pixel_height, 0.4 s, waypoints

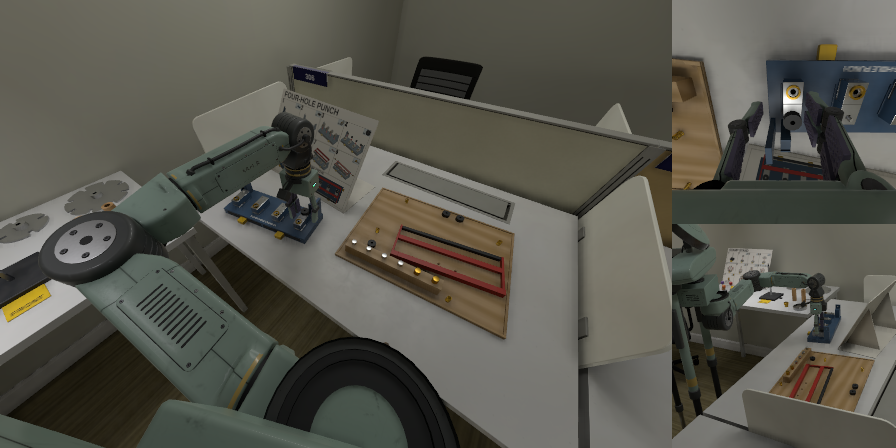R -92 470 466, 0 100 0, -90 0 43, 54. Base. Head 12 48. Camera 544, 0 74 67, 100 0 0

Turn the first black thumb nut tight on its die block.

R311205074499500500500 B500500500
